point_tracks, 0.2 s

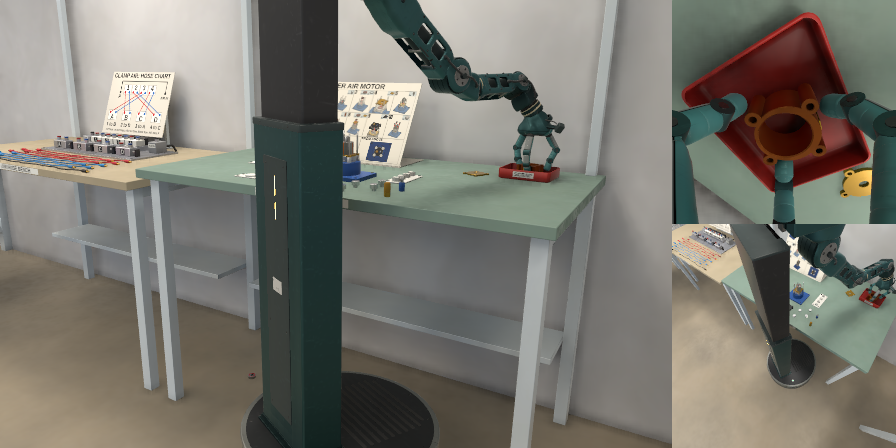R 581 -173 1697, 0 97 26, -100 -2 6, 71, tips 0 -44 152, 37 22 152, -37 22 152. Base. Camera 1166, 0 -96 -26
0: (534.5, 124.0, 1.665)
1: (546.2, 165.1, 1.694)
2: (515.1, 164.6, 1.699)
3: (0.000, -0.044, 0.152)
4: (0.037, 0.022, 0.152)
5: (-0.037, 0.022, 0.152)
base: (0.000, 0.000, 0.000)

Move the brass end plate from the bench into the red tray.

0: (535.0, 118.5, 1.661)
1: (546.8, 159.7, 1.690)
2: (515.5, 159.3, 1.695)
4: (0.038, 0.023, 0.153)
5: (-0.037, 0.021, 0.152)
